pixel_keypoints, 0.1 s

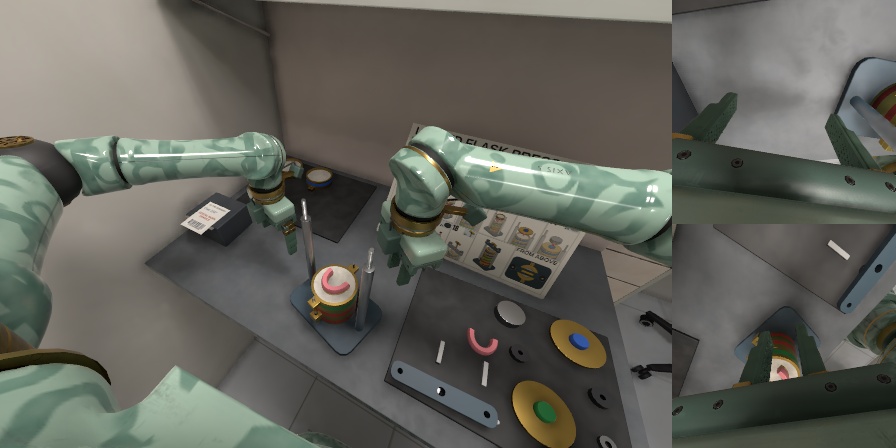R 111 81 441, 1 70 71, 28 68 -68, 27. L -136 25 590, -1 69 72, 66 54 -52, 102. Base. Camera 538, 0 -70 -72

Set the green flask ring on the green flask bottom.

R584521536561571527576603531 L433456500 B500500500
